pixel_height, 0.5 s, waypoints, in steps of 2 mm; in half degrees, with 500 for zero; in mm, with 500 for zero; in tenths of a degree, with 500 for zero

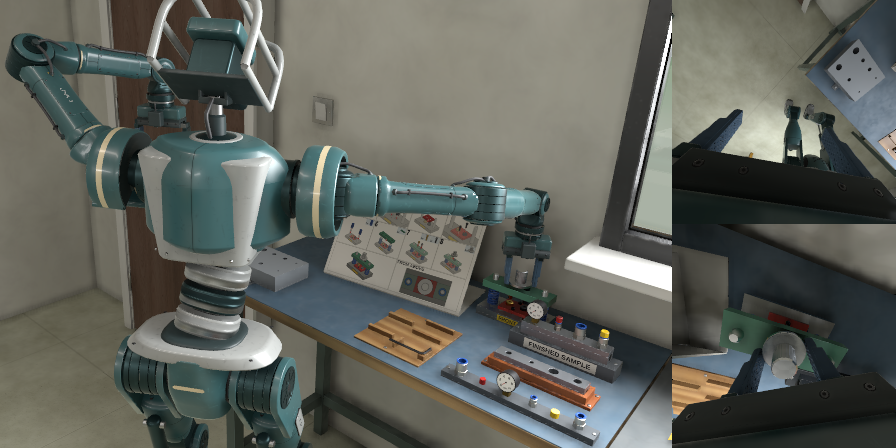R 497 688 1470, 0 100 0, 99 0 -16, 56. L -421 437 1607, 0 100 0, 98 0 -18, 110. Base. Camera 1597, 2 36 93, 100 -5 0

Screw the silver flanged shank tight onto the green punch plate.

R520277458500502500516 L163152580 B500500500
